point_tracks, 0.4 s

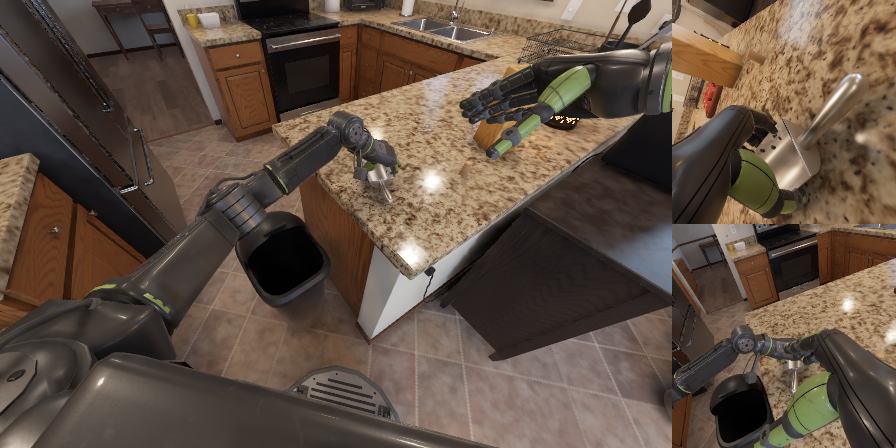R 198 -135 314, -74 38 56, 8 -77 63, 96, tips 15 -12 123, 21 106 124, 4 106 125, -13 107 122, -28 104 102. L 125 -146 695, 0 32 95, -99 13 -5, 55, tips 15 -12 124, 21 -81 125, 4 -83 125, -13 -87 121, -27 -81 110. Camera 1379, 0 -64 -77
0: (603.3, 54.2, 0.247)
1: (496.1, 148.0, 0.277)
2: (468.7, 104.5, 0.350)
3: (0.015, -0.012, 0.123)
4: (0.021, 0.106, 0.124)
5: (0.004, 0.106, 0.125)
6: (-0.013, 0.107, 0.122)
7: (-0.028, 0.104, 0.102)
10: (384.9, 149.6, 0.581)
11: (364.3, 176.0, 0.693)
12: (388.9, 173.1, 0.697)
13: (0.015, -0.012, 0.124)
14: (0.021, -0.081, 0.125)
15: (0.004, -0.083, 0.125)
16: (-0.013, -0.087, 0.121)
17: (-0.027, -0.081, 0.110)

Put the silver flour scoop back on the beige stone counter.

0: (603.8, 54.2, 0.246)
1: (496.4, 148.1, 0.277)
2: (469.0, 104.5, 0.350)
10: (385.0, 150.1, 0.582)
11: (366.9, 176.1, 0.694)
12: (386.5, 173.7, 0.697)
13: (0.017, -0.043, 0.119)
14: (0.020, -0.066, 0.124)
15: (0.004, -0.075, 0.124)
16: (-0.012, -0.080, 0.121)
17: (-0.025, -0.081, 0.109)
